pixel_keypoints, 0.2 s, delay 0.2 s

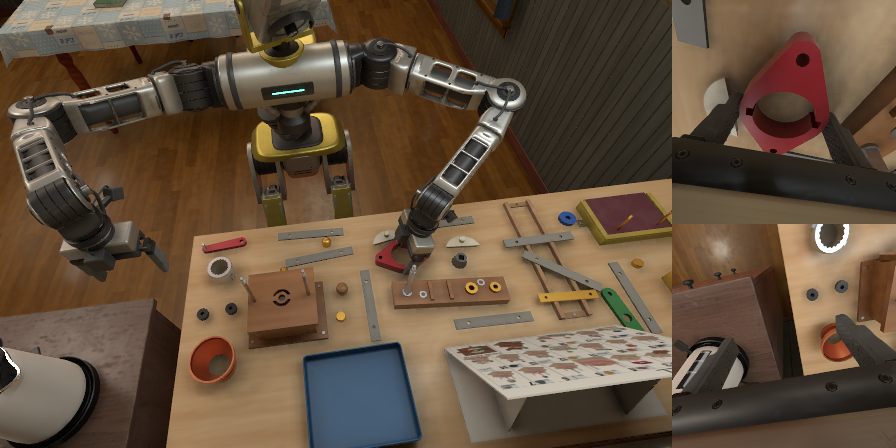R -395 89 698, 4 57 82, 99 -15 5, 110. L 172 78 920, -16 59 79, 16 81 -57, 87. Base. Camera 827, -4 -57 -82

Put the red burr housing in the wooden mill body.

R261517500 L587470409574544418563493418 B500500500
